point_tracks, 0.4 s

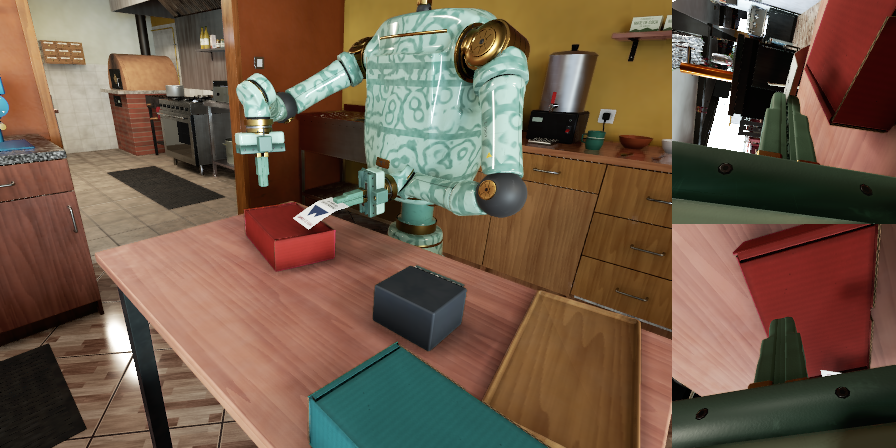R -183 -108 949, 2 96 29, 88 -15 44, 0. L 8 -53 894, -84 28 -46, 6 90 44, 0. Base. Camera 414, 2 -93 -37
0: (258.5, 131.5, 0.914)
1: (258.5, 180.8, 0.945)
2: (266.2, 180.0, 0.953)
10: (378.3, 189.0, 0.949)
11: (338.6, 204.8, 0.899)
12: (338.2, 197.0, 0.890)
base: (0.000, 0.000, 0.000)

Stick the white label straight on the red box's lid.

0: (258.4, 131.4, 0.914)
1: (258.4, 180.7, 0.944)
2: (266.1, 179.9, 0.953)
10: (349.2, 185.4, 0.997)
11: (308.2, 198.7, 0.953)
12: (307.5, 191.3, 0.944)
